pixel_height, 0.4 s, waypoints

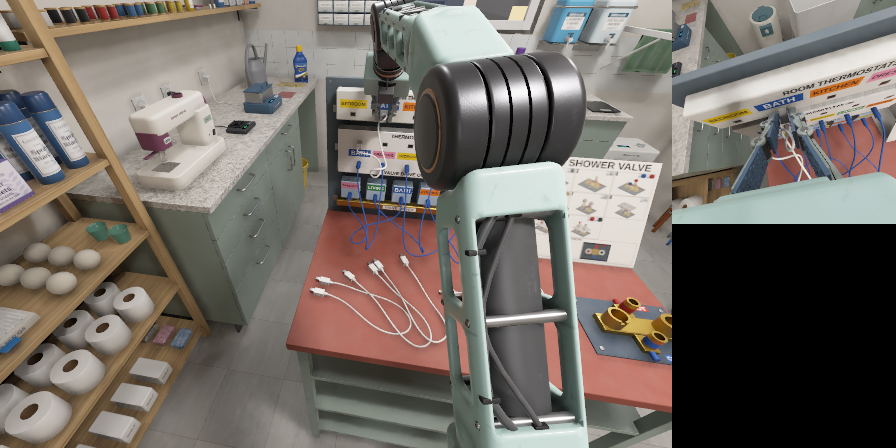R 125 253 750, 11 74 67, 99 0 -17, 19. Base. Camera 636, 0 64 77, 100 0 0

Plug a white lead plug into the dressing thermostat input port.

R384110391501500500504 B501501500
